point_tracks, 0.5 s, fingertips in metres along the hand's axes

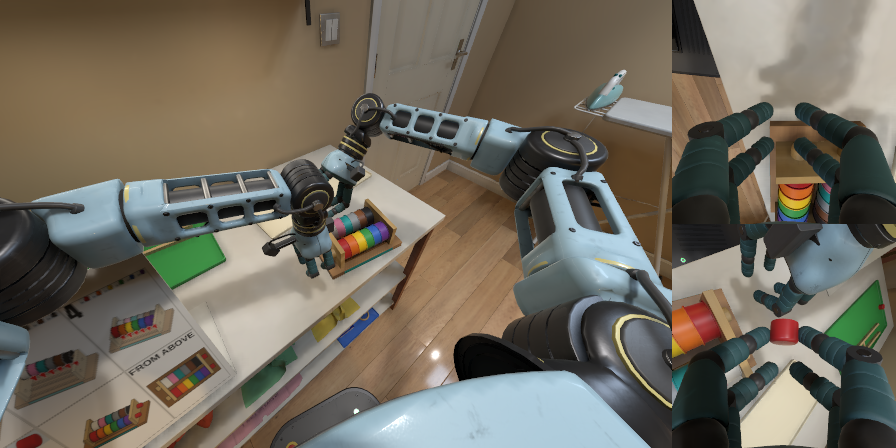R -38 -38 518, -49 83 27, -81 -33 -48, 21, tips 18 -19 131, 19 19 131, -19 13 129, -19 -13 129. L -52 87 511, -3 64 77, -51 -67 54, 18, tips 19 17 130, 19 -17 131, -19 -17 131, -19 18 131. Base. Camera 1311, 0 -68 -74
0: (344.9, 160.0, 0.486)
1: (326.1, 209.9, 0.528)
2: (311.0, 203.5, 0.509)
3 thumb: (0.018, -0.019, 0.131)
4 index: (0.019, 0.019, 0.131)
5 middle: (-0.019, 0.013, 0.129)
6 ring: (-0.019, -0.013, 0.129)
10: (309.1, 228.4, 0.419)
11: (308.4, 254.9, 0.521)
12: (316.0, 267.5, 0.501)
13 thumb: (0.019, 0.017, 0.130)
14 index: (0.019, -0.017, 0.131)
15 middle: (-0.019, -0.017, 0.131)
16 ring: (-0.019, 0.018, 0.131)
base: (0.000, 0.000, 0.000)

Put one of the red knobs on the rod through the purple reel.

0: (411.4, 162.6, 0.542)
1: (386.1, 206.4, 0.567)
2: (377.5, 200.5, 0.572)
3 thumb: (0.018, -0.017, 0.131)
4 index: (0.019, 0.016, 0.130)
5 middle: (-0.019, 0.017, 0.131)
6 ring: (-0.019, -0.017, 0.131)
10: (317.5, 234.7, 0.459)
11: (315.5, 257.7, 0.562)
12: (322.5, 269.6, 0.541)
13 thumb: (0.019, 0.016, 0.130)
16 ring: (-0.019, 0.018, 0.130)
